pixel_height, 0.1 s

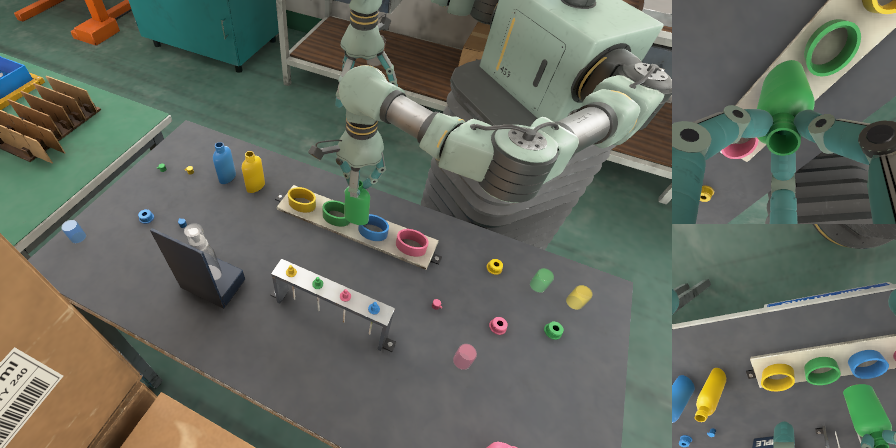R 66 603 899, 0 100 0, 39 0 -92, 142, tips 0 -82 147, 71 41 147, -71 41 147. L 57 675 640, 1 100 0, -72 1 70, 18, tips 0 16 146, 15 -9 145, -14 -9 145. Base. Camera 861, 1 79 62, 100 -1 0

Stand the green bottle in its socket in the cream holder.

R359084258500500500500 L341172183499502501485t500491496i490507495m509505496 B500500500
